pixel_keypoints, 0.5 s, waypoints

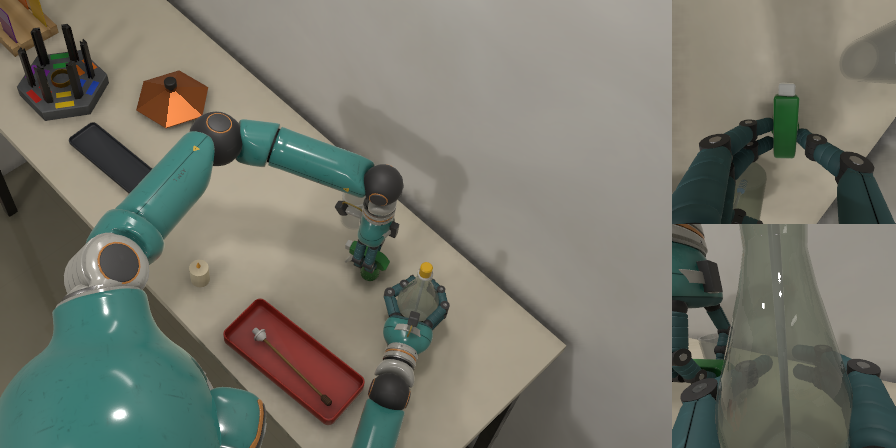R 165 113 1743, 30 -79 54, 95 28 -12, 20, tips 0 -21 139, 12 16 138, -12 17 138. L 70 60 1803, -5 55 83, 47 -73 51, 21, tips 0 21 146, 12 -18 147, -12 -17 147. Base. Camera 1607, 5 -55 -84

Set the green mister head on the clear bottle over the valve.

R568670502578587502591593502t500529485i500482491m500482491 L545470470543518469536529474t500467482i500525488m500525488 B500500500
